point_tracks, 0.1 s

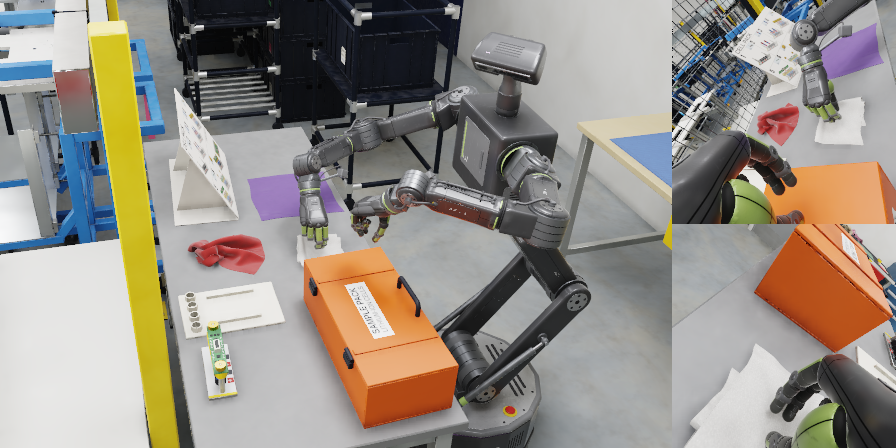R -50 50 2140, -4 83 55, 24 54 -80, 15, tips 15 32 124, 24 62 125, 6 62 125, -10 40 66, -22 39 59. L 81 24 1814, -10 80 60, 76 45 -48, 21, tips 15 -29 125, 23 -65 126, 6 -65 125, -10 -40 66, -22 -39 59. Base. Camera 1257, 3 -83 -55
0: (318.7, 205.1, 2.074)
1: (316.1, 237.0, 2.154)
2: (318.9, 244.0, 2.126)
3: (0.015, 0.032, 0.124)
4: (0.024, 0.062, 0.125)
5: (0.006, 0.062, 0.125)
6: (-0.010, 0.040, 0.066)
7: (-0.022, 0.039, 0.059)
10: (374.8, 192.3, 1.743)
11: (375.1, 236.7, 1.805)
12: (361.8, 228.9, 1.824)
13: (0.015, -0.029, 0.125)
14: (0.023, -0.065, 0.126)
15: (0.006, -0.065, 0.125)
16: (-0.010, -0.040, 0.066)
17: (-0.022, -0.039, 0.059)
base: (0.000, 0.000, 0.000)

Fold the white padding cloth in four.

0: (318.6, 201.0, 2.070)
1: (315.9, 232.7, 2.152)
2: (318.9, 240.4, 2.120)
3: (0.015, 0.030, 0.124)
4: (0.024, 0.064, 0.125)
5: (0.006, 0.064, 0.125)
7: (-0.021, 0.039, 0.060)
10: (374.9, 192.3, 1.743)
11: (375.1, 236.7, 1.805)
12: (361.9, 228.9, 1.824)
13: (0.015, -0.028, 0.125)
17: (-0.021, -0.039, 0.060)
